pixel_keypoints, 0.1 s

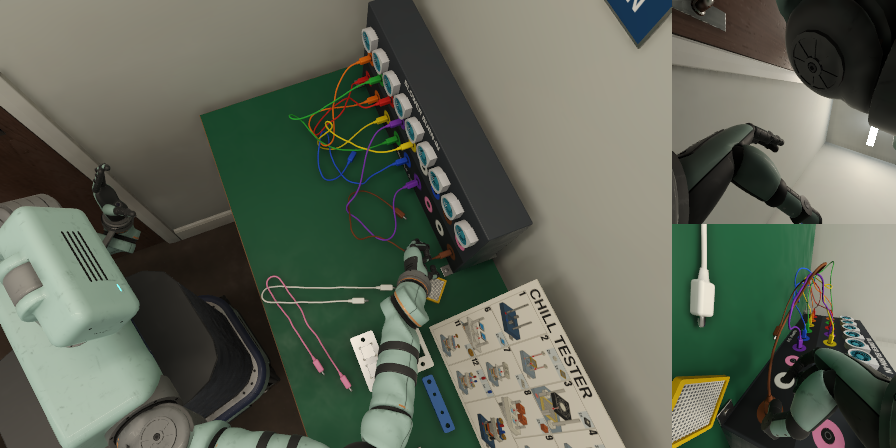R 209 75 1034, 70 -2 71, -33 -90 30, 15, tips 15 20 91, 15 58 91, 5 36 57. L -432 -62 941, 68 -10 -73, 45 84 30, 81, tips 13 10 103, 18 -89 104, 3 -90 105. Base. Camera 1875, 0 -31 -95

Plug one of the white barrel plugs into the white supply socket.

R544561494581578495577550497t499500499i499500500m500501504 L263464500297484500267419500t500500500i500500500m500500500 B500500500
